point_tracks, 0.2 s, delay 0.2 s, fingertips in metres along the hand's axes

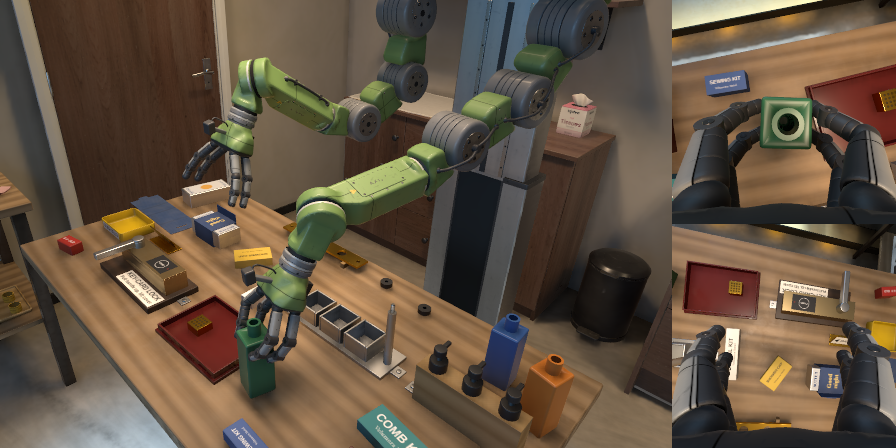R -265 -79 1065, -40 90 16, -78 -43 45, 126, tips 18 -74 147, 18 74 147, -18 74 147, -18 -74 147. L -137 208 837, -45 88 16, -53 -40 75, 45, tips 18 33 146, 18 -28 146, -18 -29 146, -18 32 147. Base. Camera 1496, 3 -88 -47
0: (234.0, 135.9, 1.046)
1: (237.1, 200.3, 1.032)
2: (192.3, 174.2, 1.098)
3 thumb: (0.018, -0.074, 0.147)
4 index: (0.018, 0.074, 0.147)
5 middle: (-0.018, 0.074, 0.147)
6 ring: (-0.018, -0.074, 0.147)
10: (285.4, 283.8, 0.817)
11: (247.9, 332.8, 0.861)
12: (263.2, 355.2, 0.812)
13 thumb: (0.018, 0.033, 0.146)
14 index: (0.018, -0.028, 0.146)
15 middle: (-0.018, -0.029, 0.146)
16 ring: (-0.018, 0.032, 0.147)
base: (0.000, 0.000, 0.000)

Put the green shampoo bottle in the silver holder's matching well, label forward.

0: (233.8, 135.8, 1.046)
1: (236.8, 200.2, 1.032)
2: (192.1, 174.1, 1.098)
10: (285.3, 281.0, 0.815)
11: (249.5, 332.9, 0.853)
12: (261.1, 349.8, 0.815)
13 thumb: (0.018, 0.019, 0.142)
14 index: (0.018, -0.007, 0.139)
15 middle: (-0.018, -0.007, 0.139)
16 ring: (-0.018, 0.005, 0.138)
